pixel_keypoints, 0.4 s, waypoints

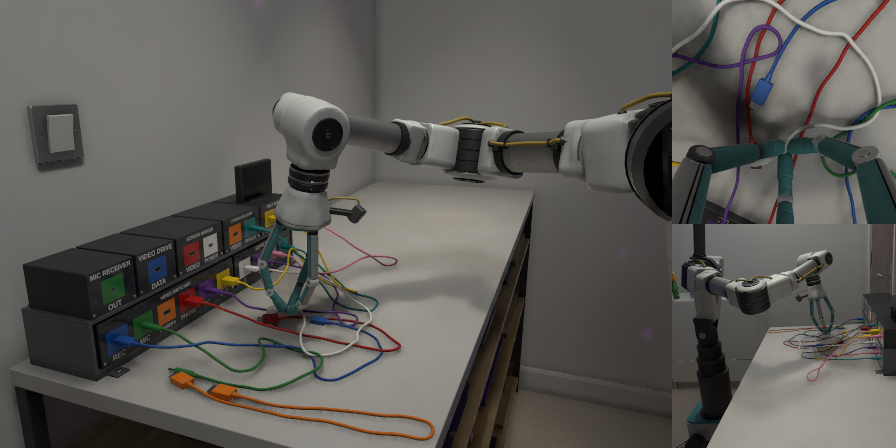R -74 131 875, -16 92 36, -44 26 -86, 1, tips 0 -5 200, 6 5 200, -7 5 200. Base. Camera 393, -1 -97 -25

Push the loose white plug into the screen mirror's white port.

R460522510455617512446627506t500514495i485490493m516489492 B500500500
